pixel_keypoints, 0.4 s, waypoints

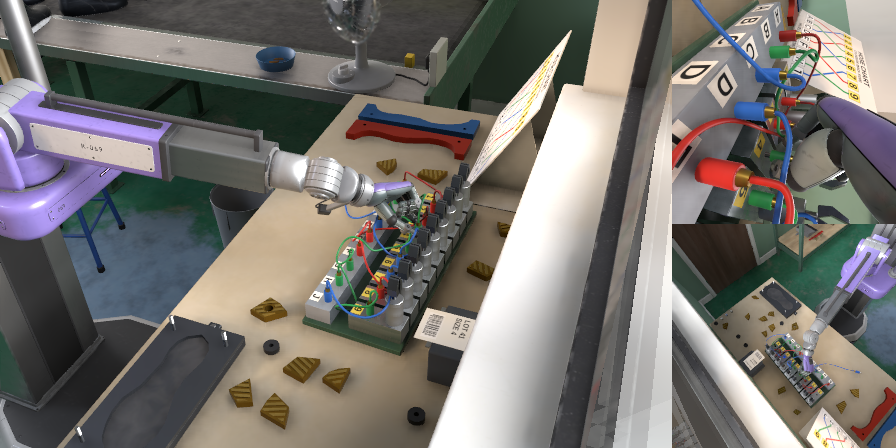R 161 8 1440, 64 76 10, 59 -56 58, 0, tips 13 37 122, 16 59 122, 7 33 70, -8 29 64, -17 31 57. Base. Camera 962, -4 -79 -61

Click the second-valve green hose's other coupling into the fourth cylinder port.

R542439502576510502581502502t504522491i503482494m500500500r499501501l501500502 B500501500
